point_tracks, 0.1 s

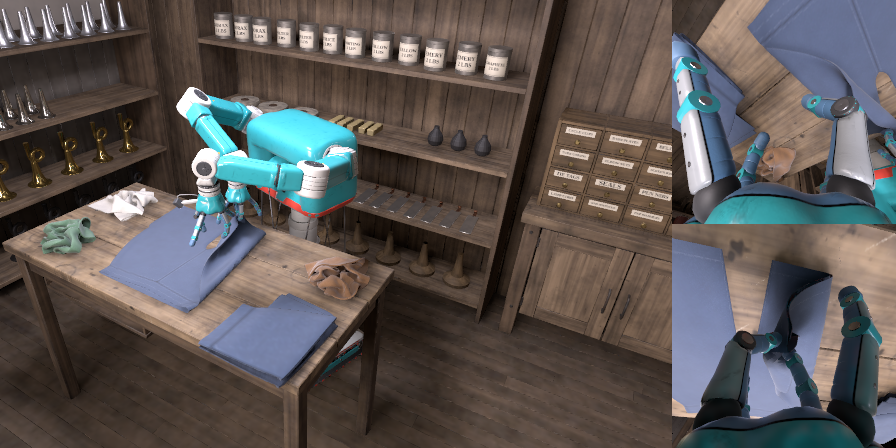R -344 -23 1761, -3 86 51, 43 47 -77, 0, tips 0 -12 122, 75 0 122, 0 2 123, -76 0 121. L -358 22 1441, -3 87 50, -91 -23 35, 55, tips 0 34 123, 95 0 110, 0 -34 123, -95 0 110. Base. Camera 1774, 3 -86 -50
0: (236.2, 186.3, 1.700)
1: (237.8, 215.3, 1.769)
2: (239.4, 217.9, 1.753)
3: (0.000, -0.012, 0.122)
4: (0.075, 0.000, 0.122)
5: (0.000, 0.002, 0.123)
6: (-0.076, 0.000, 0.121)
10: (208.8, 193.7, 1.382)
11: (202.2, 227.5, 1.454)
12: (223.2, 233.6, 1.428)
13: (0.000, 0.034, 0.123)
14: (0.095, 0.000, 0.110)
15: (0.000, -0.034, 0.123)
16: (-0.095, 0.000, 0.110)
base: (0.000, 0.000, 0.000)

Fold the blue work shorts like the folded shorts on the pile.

0: (238.4, 187.2, 1.696)
1: (239.6, 216.3, 1.763)
2: (241.4, 218.8, 1.748)
3: (0.000, 0.012, 0.105)
5: (0.000, -0.030, 0.091)
6: (-0.075, 0.000, 0.122)
10: (208.8, 194.0, 1.383)
11: (202.1, 227.8, 1.455)
12: (223.2, 233.9, 1.429)
14: (0.097, 0.000, 0.109)
16: (-0.097, 0.000, 0.109)
base: (0.000, 0.002, -0.033)
